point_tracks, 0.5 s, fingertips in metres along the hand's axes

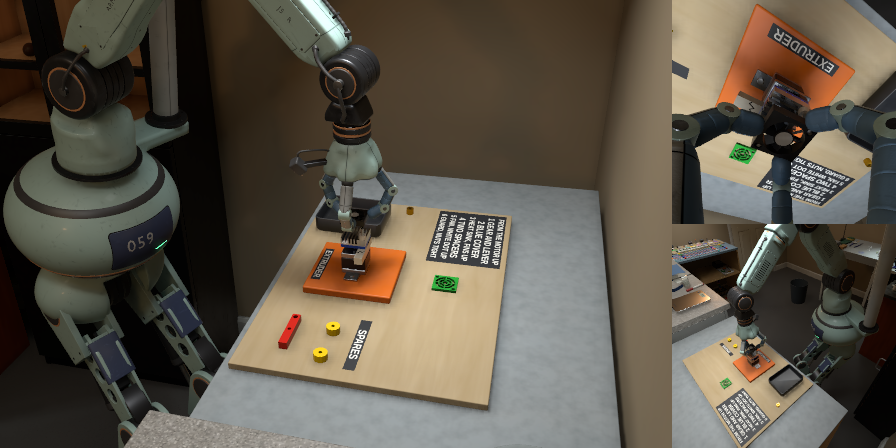R 31 -8 1215, 4 85 52, 26 -52 82, 40, tips 0 -26 133, 26 13 134, -26 12 134. Base. Camera 717, -3 -87 -49
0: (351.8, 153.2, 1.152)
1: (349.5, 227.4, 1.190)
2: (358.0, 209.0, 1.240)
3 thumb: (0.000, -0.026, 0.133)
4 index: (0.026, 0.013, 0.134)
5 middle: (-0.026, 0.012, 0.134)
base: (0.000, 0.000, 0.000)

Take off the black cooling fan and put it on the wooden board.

0: (351.4, 141.9, 1.143)
1: (350.2, 214.7, 1.187)
2: (356.7, 201.1, 1.224)
3 thumb: (0.000, -0.021, 0.130)
4 index: (0.010, 0.008, 0.126)
5 middle: (-0.009, 0.007, 0.126)
